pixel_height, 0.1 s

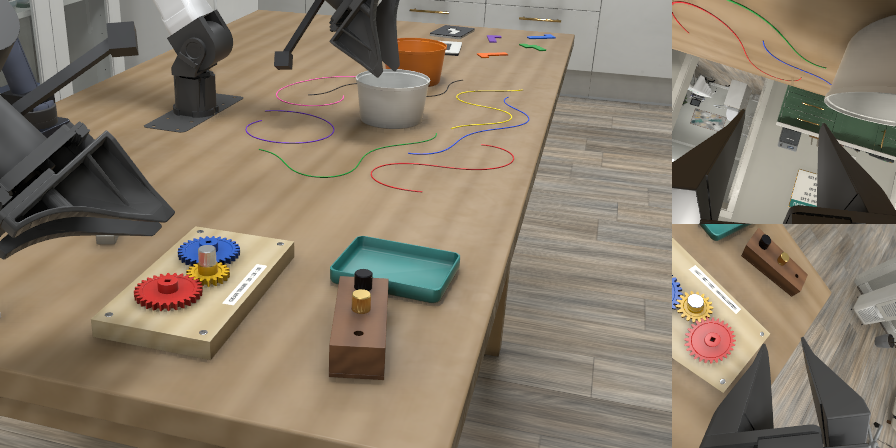R -139 275 620, 72 67 -16, 43 -62 -66, 34. L 70 292 1175, 74 57 -36, 35 12 93, 75. Camera 394, 1 41 91, 100 -2 0

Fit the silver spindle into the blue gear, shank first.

R157209120482478508500
